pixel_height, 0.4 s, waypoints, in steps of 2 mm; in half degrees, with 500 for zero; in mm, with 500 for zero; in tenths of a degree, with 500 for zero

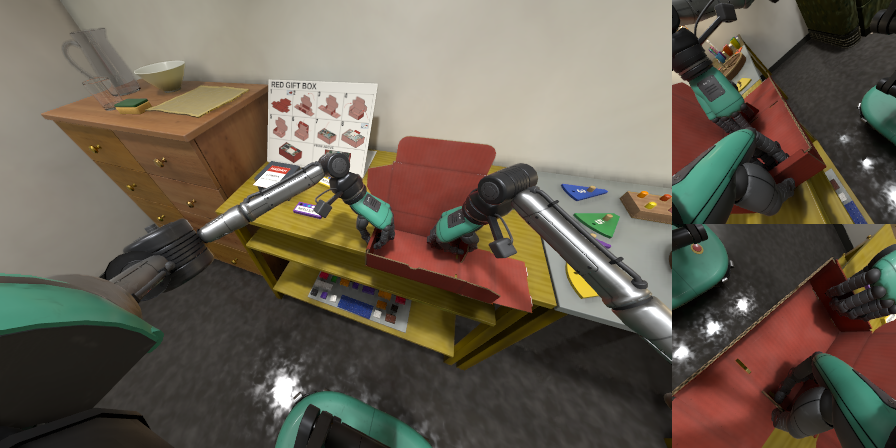R 269 463 319, 53 85 6, -82 49 31, 28, tips 13 32 125, 21 50 121, 2 102 125, -12 107 122, -28 104 102. L 58 460 353, -3 100 2, -92 -4 38, 4, tips 16 -40 122, 23 -58 125, 4 -59 123, -12 -59 121, -27 -59 110. Base. Camera 1223, -6 74 67, 100 8 0

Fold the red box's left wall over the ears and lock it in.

R461250375498500498485t499511498i500498499m508512498r500500500l500499500 L371241379501499503496t499483492i497517493m500505498r500503499l500501500 B500500500
